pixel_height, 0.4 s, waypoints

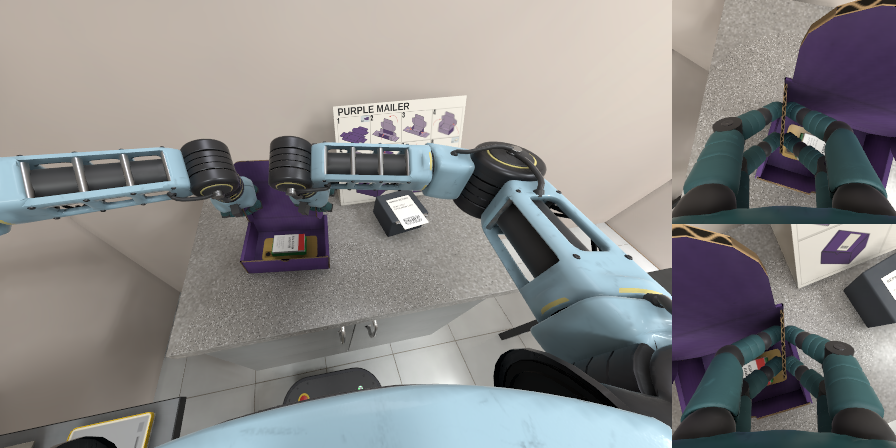R -45 406 385, 10 86 49, 98 0 -20, 0, tips 18 -7 131, 19 6 131, -19 7 131, -19 -7 130. L -225 407 372, -17 87 47, 94 0 34, 0, tips 19 7 131, 19 -7 131, -19 -9 131, -19 5 130. Base. Camera 570, 0 79 61, 100 0 0

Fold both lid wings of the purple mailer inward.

R320200164500474500502t500497500i500503500m500503500r500497500 L239204164500527500502t500503500i500496500m500497500r500504500 B500500500
